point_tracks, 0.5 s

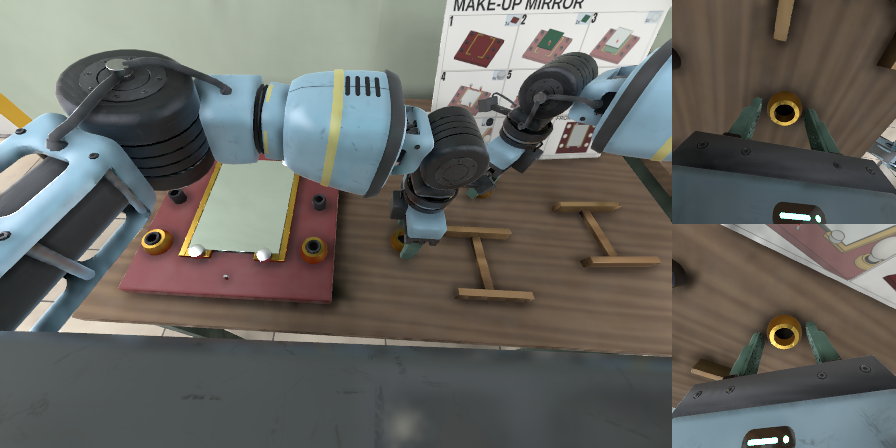R 312 -85 535, 0 53 85, 79 -52 32, 60. L 129 23 469, 0 52 85, -7 85 -52, 60. Base. Camera 1232, 0 -52 -85
0: (517.2, 136.4, 0.434)
1: (470.8, 191.9, 0.523)
2: (493.6, 174.4, 0.548)
10: (424.5, 195.5, 0.367)
11: (406.5, 255.1, 0.448)
12: (403.3, 217.3, 0.490)
base: (0.000, 0.000, 0.000)

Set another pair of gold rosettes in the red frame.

0: (514.9, 139.3, 0.439)
1: (475.2, 189.1, 0.535)
2: (486.4, 180.5, 0.547)
10: (423.0, 198.3, 0.372)
11: (404.7, 246.6, 0.464)
12: (403.2, 227.9, 0.485)
